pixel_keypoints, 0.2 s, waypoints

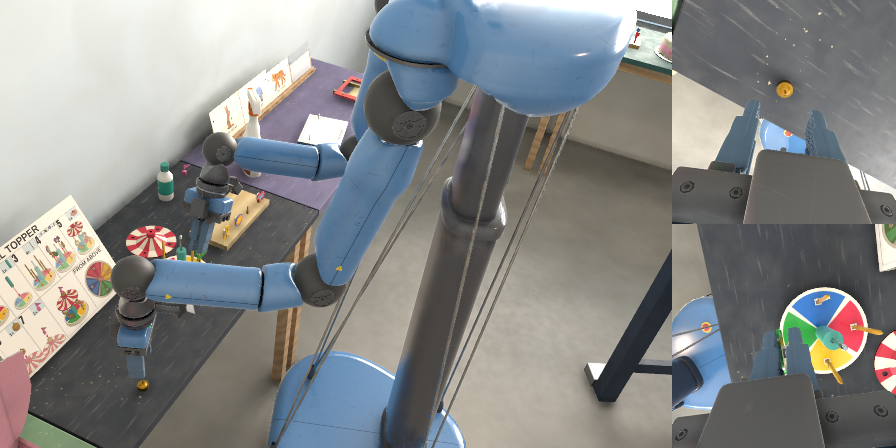R -305 48 1505, -26 93 27, -91 -33 24, 10. L -374 260 1293, -14 75 64, 0 -65 76, 46. Base. Camera 1141, 12 -77 -62

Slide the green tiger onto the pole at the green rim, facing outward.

R374460504367538504358534503 L302639500 B500500500
